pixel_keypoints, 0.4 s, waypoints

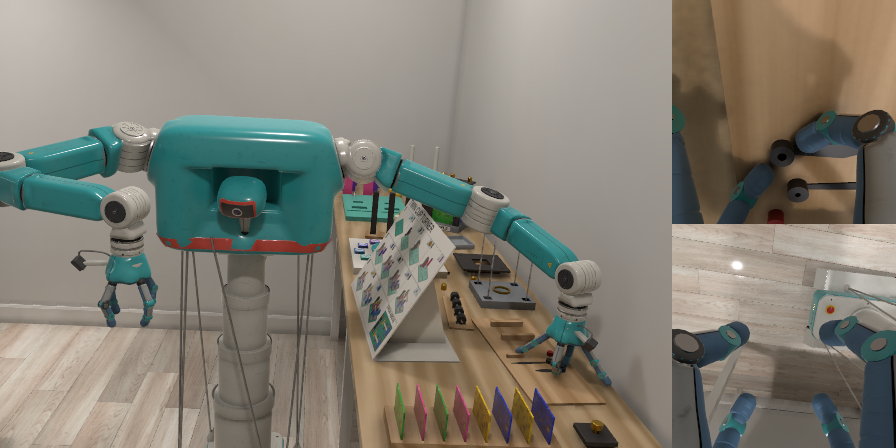R -397 174 1209, -6 96 28, 57 -20 80, 67, tips 0 -40 123, 41 0 123, 0 40 123, -40 0 123. L 482 314 1347, -7 96 29, -61 19 -77, 26, tips 0 20 111, 95 0 110, 0 -20 111, -95 0 110. Base. Camera 665, 6 -96 -29

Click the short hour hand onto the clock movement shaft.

R292545500275645498314622502i499500500m500500500r500500500 L731642500719723502725713498t500499500i501500499m500501500r498500498
